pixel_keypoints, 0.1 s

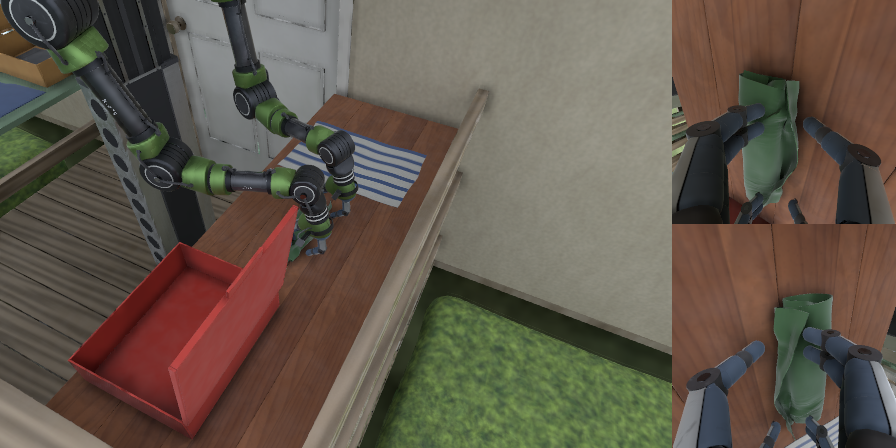R -98 59 1214, -39 50 77, -82 -57 -5, 42, tips 0 -30 146, 12 29 147, -12 29 147. L -30 -47 1316, -40 48 78, 81 58 6, 42, tips 0 30 146, 12 -29 147, -12 -29 147. Base. Camera 973, 4 -68 -73

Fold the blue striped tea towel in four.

R482495488477539489456517489t500497500i500504500m500504500 L508440491501483492482462492t500503500i500497500m500497500 B500500500
